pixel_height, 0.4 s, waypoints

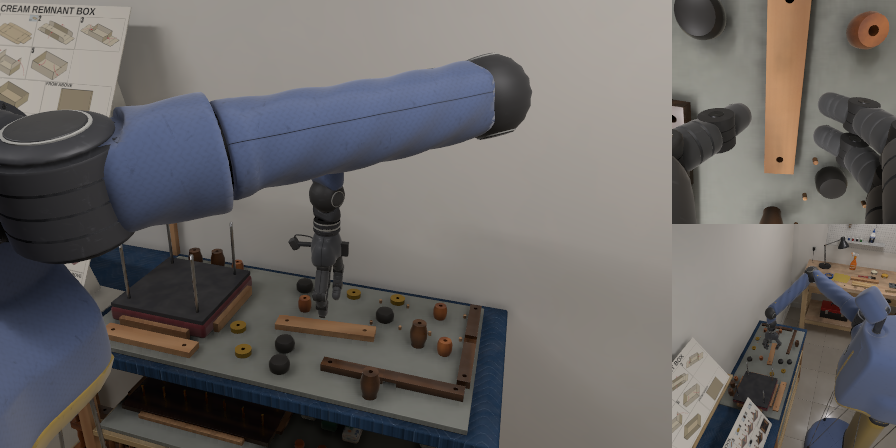R -14 698 1105, 0 100 0, 20 0 98, 54, tips 0 -39 177, 15 37 178, -15 37 178. Base. Camera 801, 0 41 91, 100 -1 0

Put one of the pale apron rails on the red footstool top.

R326314060500500500499t500500500i500500500m500500500 B500500500
